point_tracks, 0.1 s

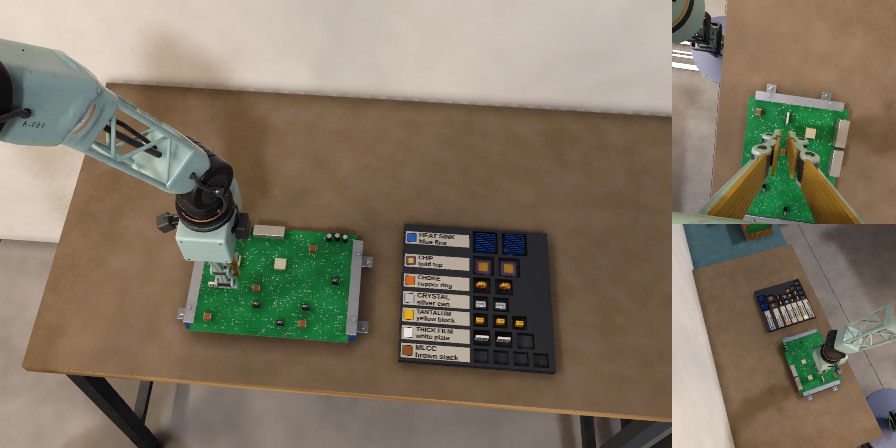R -198 93 1400, 3 50 87, 8 -87 49, 13. Base. Camera 2223, -1 -49 -87
0: (217.6, 242.6, 1.296)
1: (226.7, 281.3, 1.392)
2: (229.4, 265.3, 1.408)
base: (0.000, 0.000, 0.000)

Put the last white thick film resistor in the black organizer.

0: (202.6, 241.3, 1.304)
1: (211.3, 279.8, 1.400)
2: (214.2, 263.9, 1.417)
